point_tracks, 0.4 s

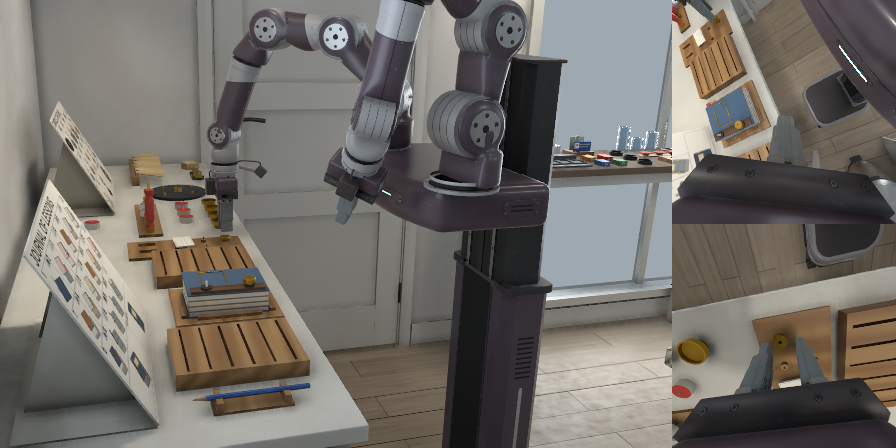R -271 0 1773, -3 96 28, 29 27 -92, 34. L 14 -17 1303, -21 67 71, 88 44 -16, 0. Base. Camera 1426, 3 -96 -28
0: (223.6, 175.1, 1.740)
1: (222.7, 220.2, 1.798)
2: (226.0, 226.1, 1.749)
10: (358.5, 164.7, 1.217)
11: (347.9, 215.7, 1.301)
12: (338.1, 210.8, 1.304)
base: (0.000, 0.000, 0.000)

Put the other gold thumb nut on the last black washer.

0: (223.3, 179.0, 1.750)
1: (222.2, 223.5, 1.808)
2: (225.6, 229.7, 1.759)
10: (358.5, 164.8, 1.217)
11: (347.9, 215.8, 1.301)
12: (337.9, 210.8, 1.305)
